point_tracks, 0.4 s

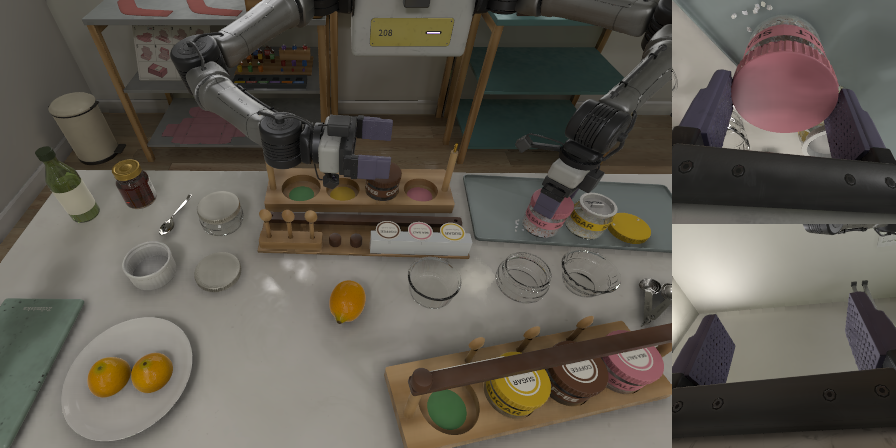R 80 -127 656, 99 9 -9, 12 -73 67, 94. L 449 -51 801, 0 68 74, 75 -49 44, 78. Base. Camera 646, -1 -68 -74
0: (312.1, 142.0, 0.667)
1: (381.3, 168.6, 0.618)
2: (384.2, 127.5, 0.694)
10: (581.9, 150.5, 0.713)
11: (566.5, 187.6, 0.823)
12: (542.5, 209.4, 0.779)
base: (0.000, 0.000, 0.000)

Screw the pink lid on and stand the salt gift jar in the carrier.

0: (312.1, 142.3, 0.667)
1: (381.2, 168.9, 0.619)
2: (384.1, 127.8, 0.695)
10: (578.6, 152.9, 0.718)
11: (574.9, 202.1, 0.802)
12: (530.2, 197.7, 0.812)
